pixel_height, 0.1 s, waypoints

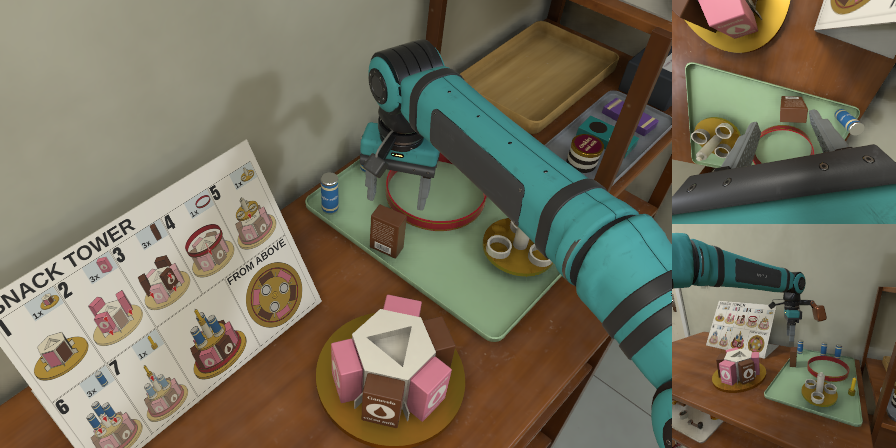R 90 757 729, 0 100 -1, -96 0 27, 69. Camera 918, -1 75 66, 100 1 0

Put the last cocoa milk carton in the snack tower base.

R392192148500522500500
